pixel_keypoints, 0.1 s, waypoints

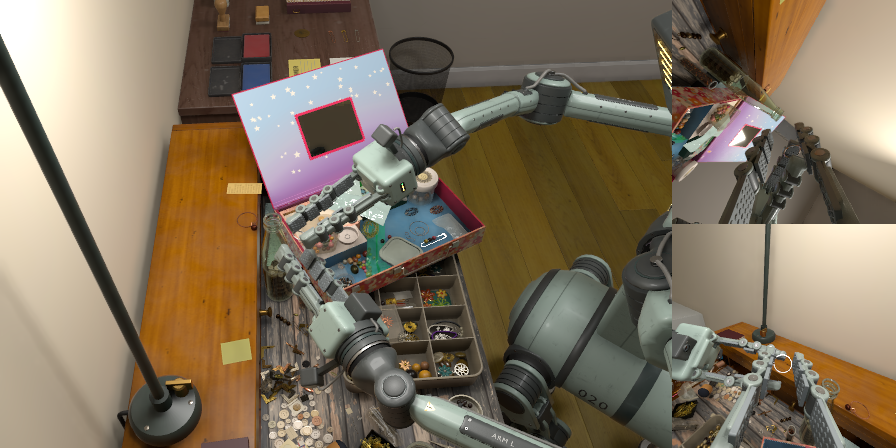R -39 4 825, -80 57 -18, -54 -55 64, 26. L -51 51 834, -49 -61 62, -71 -14 -69, 34. Camera 856, 1 -67 -75

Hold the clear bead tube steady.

R539431502478515504464492499 L497657507452552511471567504
